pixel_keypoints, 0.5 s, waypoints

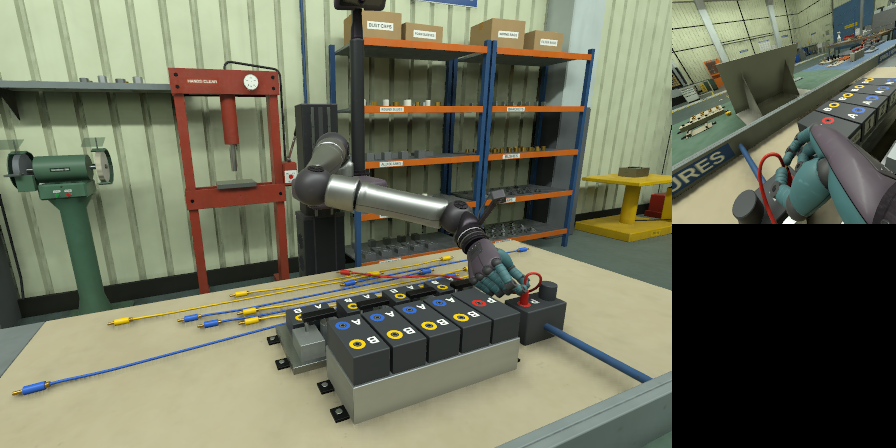R 357 130 655, 64 69 -34, -57 12 -82, 0, tips 21 36 105, 19 55 106, 7 44 65, -10 41 58, -21 40 53. Base. Camera 1212, -3 -97 -25

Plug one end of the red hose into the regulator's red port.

R640539505690605510688610503t497503498i501496498m500501502r500500501l500501501 B500500500
